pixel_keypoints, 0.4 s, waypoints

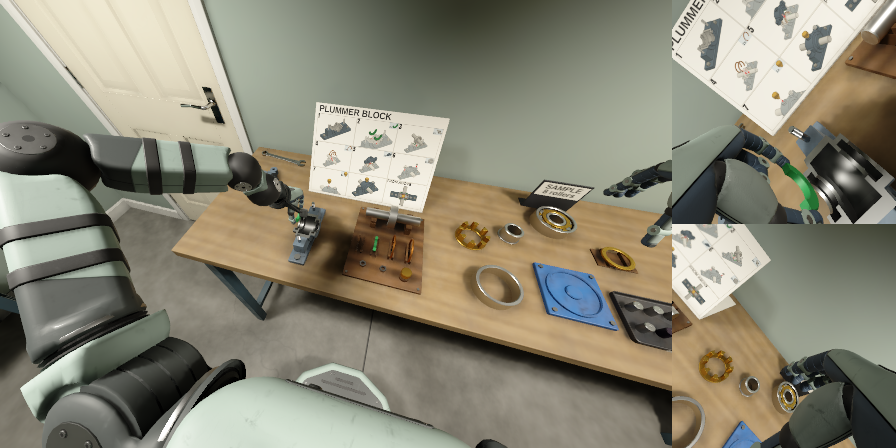R 442 -16 335, 0 62 79, 25 -76 60, 81, tips 13 -10 103, 18 89 104, 3 90 105, -11 90 102. L -114 -33 664, 1 63 78, -26 75 -60, 32, tips 12 -7 104, 12 -67 105, 6 -38 53, -8 -36 47. Base. Head 14 52. Camera 597, 0 -62 -79

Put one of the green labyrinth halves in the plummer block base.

R884373500812523501775449500 L456446531460497534464484520t500488499i501512498m500500500r500500500 B500500500
